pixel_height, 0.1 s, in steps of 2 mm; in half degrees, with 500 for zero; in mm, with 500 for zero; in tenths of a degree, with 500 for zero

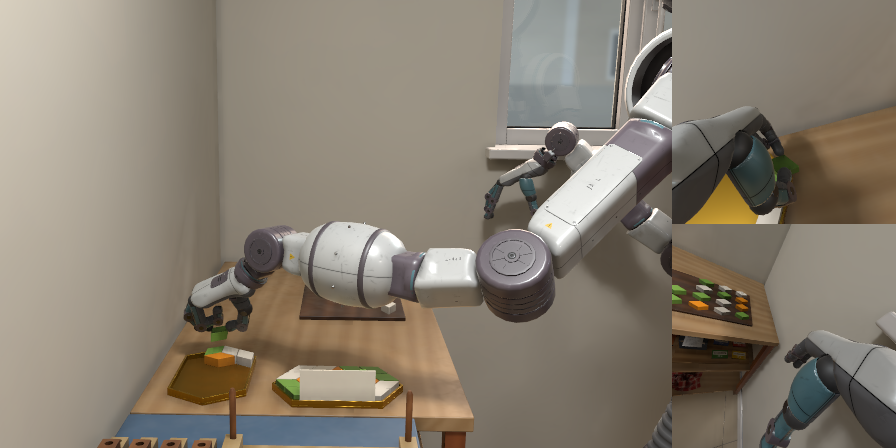R 502 380 2019, 0 100 1, -83 0 56, 119, tips 21 -14 152, 30 130 154, 6 130 155. L -230 510 1406, -1 93 38, 100 -1 4, 12, tips 25 -35 133, 26 -79 135, 9 -56 79. Base. Camera 1384, 0 20 98, 100 -1 0

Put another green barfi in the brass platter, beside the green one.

R512215502t500500500 L198340433499505501488t500494497i501508497m500500500 B500500500
